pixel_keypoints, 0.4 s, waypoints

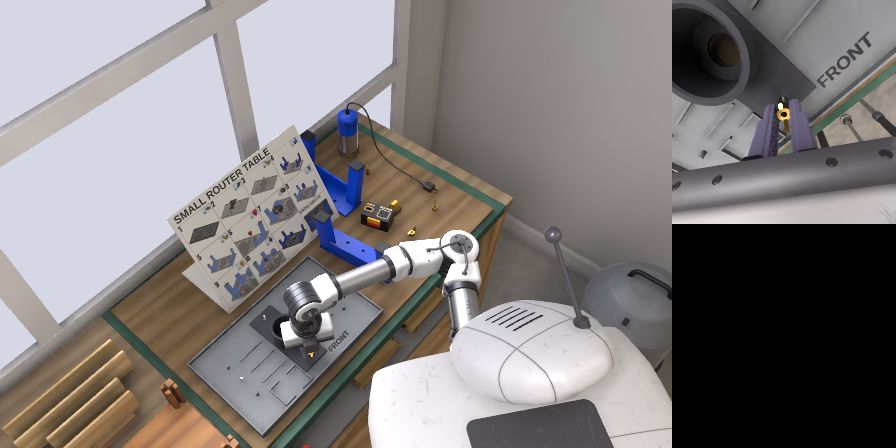R -59 298 1469, 4 62 78, 97 -21 11, 14. Base. Camera 1392, -4 -62 -78

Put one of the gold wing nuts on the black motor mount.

R470651507470690507478687506 B500500500
